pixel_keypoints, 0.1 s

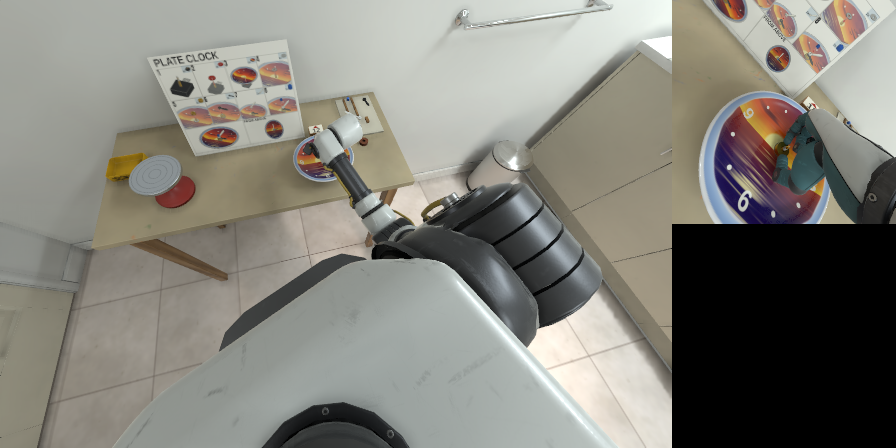R -40 -230 790, 0 42 91, -49 -79 37, 8, tips 17 30 106, 18 62 108, 6 43 71, -10 40 64, -21 39 57. Base. Head -35 65. Camera 1505, 0 -42 -91

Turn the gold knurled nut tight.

R486362500489404502487399498t502511495i503487494m500500498r500500498l501500498 B500500500 E501500
